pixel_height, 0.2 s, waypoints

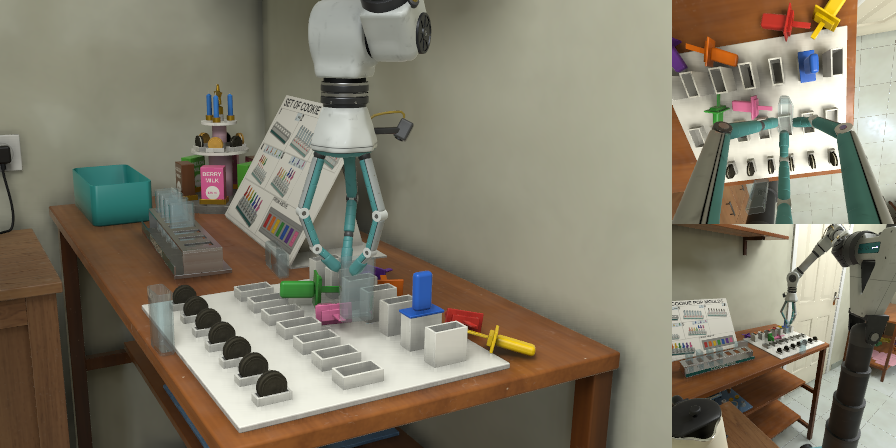R 10 301 983, 0 100 0, -19 0 -98, 16, tips 0 -15 200, 15 11 200, -8 5 198. Base. Camera 419, 0 25 97, 100 0 0

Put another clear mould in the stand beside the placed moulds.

R331227160500472500485t500508498i491489496m503499499 B500500500
